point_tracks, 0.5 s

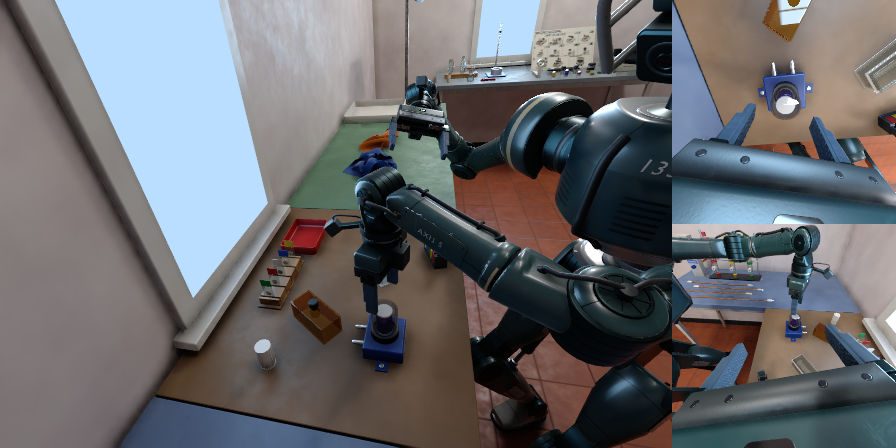R 190 -174 781, -16 83 -54, -98 -18 1, 110. L 86 125 623, 9 84 54, 53 -50 68, 76. Base. Camera 603, -10 -83 -54
0: (418.5, 113.8, 0.846)
1: (445.0, 152.7, 0.781)
2: (389.6, 142.6, 0.782)
10: (380.5, 237.6, 0.559)
11: (392.6, 274.8, 0.656)
12: (369.6, 307.9, 0.591)
base: (0.000, 0.000, 0.000)

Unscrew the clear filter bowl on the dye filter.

10: (381.1, 243.9, 0.568)
11: (392.6, 280.1, 0.664)
12: (371.1, 312.4, 0.600)
